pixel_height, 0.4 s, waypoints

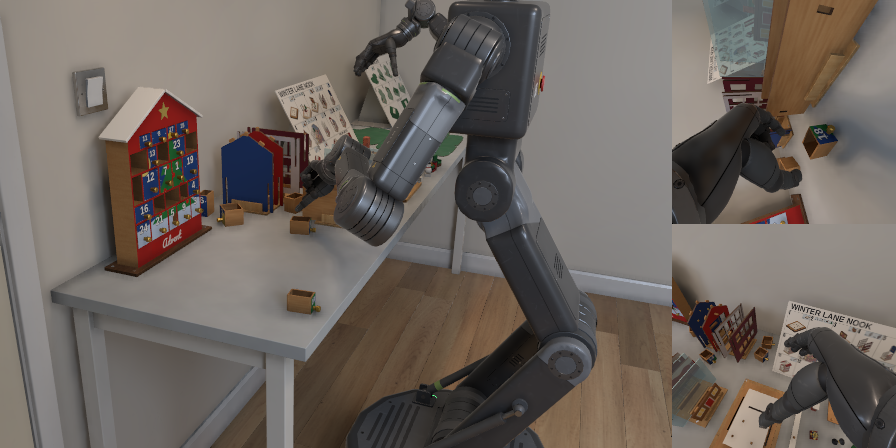R 124 250 1928, -17 86 -47, -94 0 35, 96, tips 15 -12 123, 21 106 124, 4 106 125, -13 107 122, -28 104 102. L -64 507 1482, -68 73 12, -17 1 -99, 37, tips 15 -11 124, 15 -83 126, 6 -44 74, -10 -40 66, -22 -39 60. Base. Camera 587, 1 35 94, 100 -3 0

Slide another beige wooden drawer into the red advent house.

R375070338500500500500 L308210057500495504501t500500500i500500500m500500500r500500500l500500500 B500500500
